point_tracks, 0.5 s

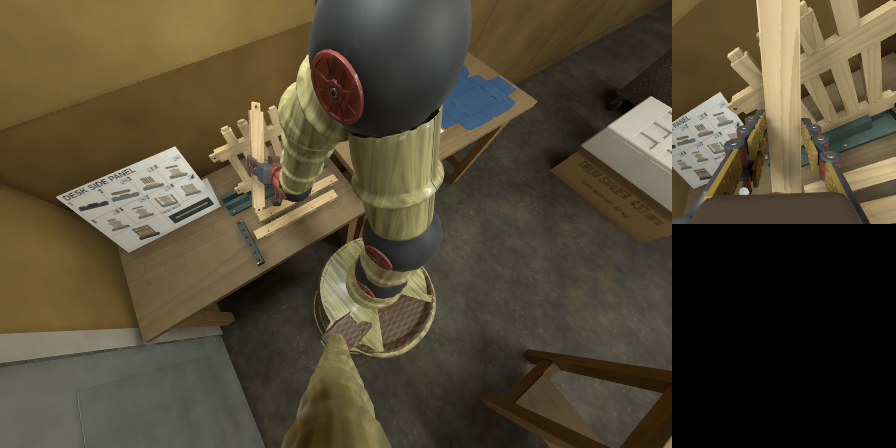R -260 -204 754, -58 -39 72, 81 -15 57, 39. Base. Camera 951, 0 -39 -92
0: (271.1, 170.4, 0.668)
1: (248.7, 162.3, 0.737)
2: (266.4, 162.3, 0.771)
base: (0.000, 0.000, 0.000)

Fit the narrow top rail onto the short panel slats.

0: (267.1, 154.4, 0.657)
1: (245.0, 134.2, 0.703)
2: (258.3, 142.2, 0.743)
